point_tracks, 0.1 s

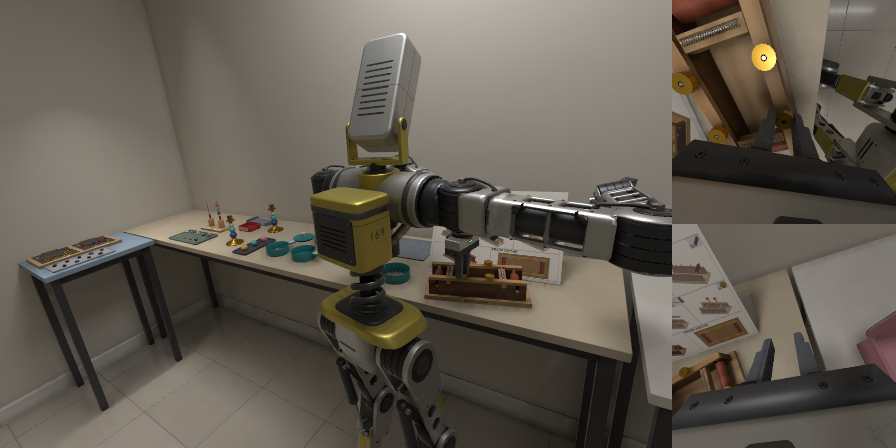R 686 37 866, 52 45 72, 77 11 -63, 29. L 381 146 1042, 11 95 31, -75 28 -60, 22. Base. Camera 592, -11 -95 -31
0: (611.4, 215.5, 0.779)
1: (596.6, 236.5, 0.881)
2: (621.3, 239.2, 0.850)
10: (461.4, 234.3, 1.005)
11: (457.4, 274.1, 1.029)
12: (464.9, 269.0, 1.054)
base: (0.000, 0.000, 0.000)

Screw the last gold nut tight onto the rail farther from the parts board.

10: (461.4, 234.5, 1.005)
11: (459.3, 275.7, 1.020)
12: (463.0, 268.1, 1.063)
